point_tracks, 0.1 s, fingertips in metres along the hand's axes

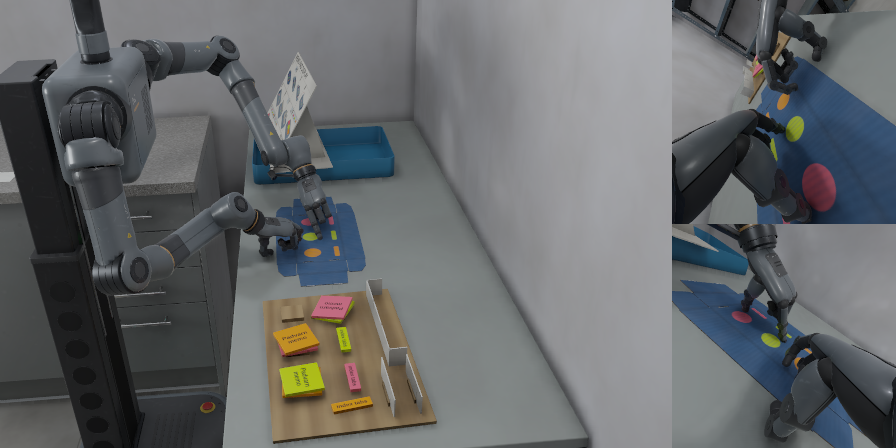R -138 69 1782, 12 76 64, 93 -32 19, 34, tips 18 12 110, 27 80 112, 6 44 74, -13 40 67. L -46 1 1888, 33 81 48, -19 -45 87, 72, tips 17 13 121, 29 -107 123, 6 -44 75, -13 -40 67. Base. Camera 909, -3 -88 -47
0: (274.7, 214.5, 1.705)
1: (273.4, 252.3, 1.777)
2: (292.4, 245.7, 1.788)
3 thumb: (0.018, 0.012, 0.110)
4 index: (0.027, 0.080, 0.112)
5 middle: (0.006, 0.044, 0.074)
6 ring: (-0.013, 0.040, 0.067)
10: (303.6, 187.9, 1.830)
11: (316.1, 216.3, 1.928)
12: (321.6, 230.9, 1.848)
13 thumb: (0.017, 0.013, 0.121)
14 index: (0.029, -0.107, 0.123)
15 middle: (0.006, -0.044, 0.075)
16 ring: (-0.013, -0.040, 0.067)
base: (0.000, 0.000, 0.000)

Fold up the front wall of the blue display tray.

0: (278.4, 215.7, 1.708)
1: (276.7, 253.5, 1.780)
2: (296.0, 246.8, 1.790)
3 thumb: (0.017, 0.011, 0.111)
4 index: (0.027, 0.080, 0.111)
5 middle: (0.006, 0.044, 0.075)
10: (303.4, 193.8, 1.838)
11: (315.9, 222.5, 1.931)
12: (320.0, 235.5, 1.865)
13 thumb: (0.016, 0.008, 0.122)
14 index: (0.029, -0.109, 0.122)
